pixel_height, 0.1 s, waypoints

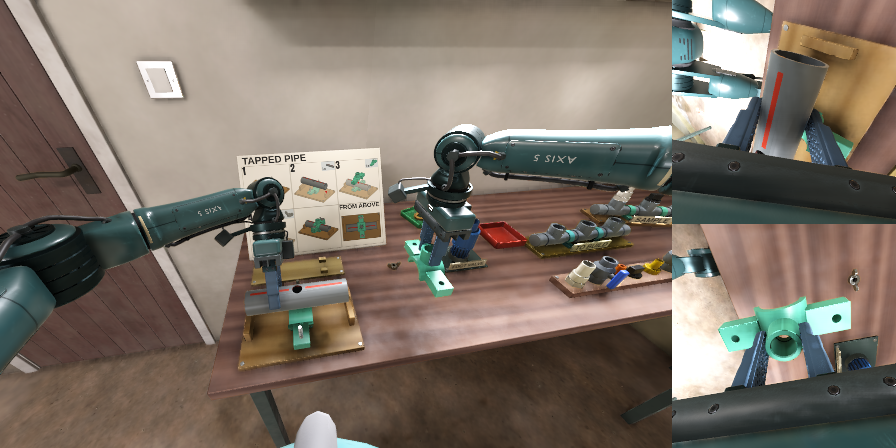R 188 326 362, 0 100 -1, -17 1 98, 33. L -121 402 312, 10 83 -55, -13 56 82, 47. Base. Camera 502, 0 58 82, 100 0 0

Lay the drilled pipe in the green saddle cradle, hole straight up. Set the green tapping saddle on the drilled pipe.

R429252175500499500467 L276305075500500500490 B500500500
